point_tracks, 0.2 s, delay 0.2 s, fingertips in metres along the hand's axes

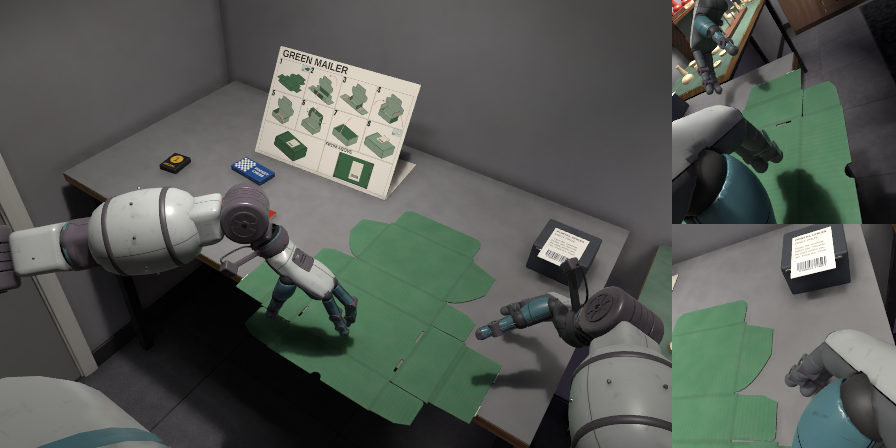R 299 182 1019, -76 31 56, 57 -9 82, 119, tips 21 -14 152, 30 130 154, 6 130 154. L -53 180 1058, -4 75 66, -98 -16 12, 119, tips 21 14 152, 30 -130 154, 6 -130 155. Base. Camera 900, 2 -75 -66
0: (562.7, 307.1, 0.951)
1: (484.6, 331.6, 0.962)
2: (509.3, 313.5, 1.076)
3 thumb: (0.021, -0.014, 0.152)
4 index: (0.030, 0.130, 0.154)
5 middle: (0.006, 0.130, 0.154)
10: (307.6, 274.0, 0.978)
11: (272.0, 310.6, 1.066)
12: (343.0, 323.9, 1.049)
13 thumb: (0.021, 0.014, 0.152)
14 index: (0.030, -0.130, 0.154)
15 middle: (0.006, -0.130, 0.155)
base: (0.000, 0.000, 0.000)

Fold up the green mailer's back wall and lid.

0: (579.9, 322.0, 0.968)
1: (501.3, 317.1, 0.964)
2: (516.5, 306.6, 1.086)
10: (313.2, 309.9, 0.968)
11: (284.5, 337.5, 1.072)
12: (347.5, 367.6, 1.018)
